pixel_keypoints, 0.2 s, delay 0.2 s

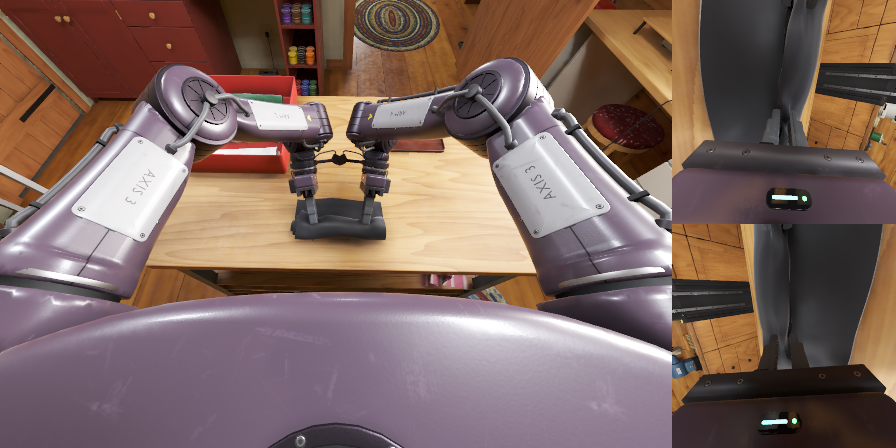R 80 -15 653, -14 95 28, 0 -28 96, 16. L -61 -16 656, 15 95 29, 1 29 -96, 11. Base. Head 0 63. Camera 605, 0 -46 -89

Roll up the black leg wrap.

R536424499529494493527488505 L469424499476493488477487510 B500500500 E500500
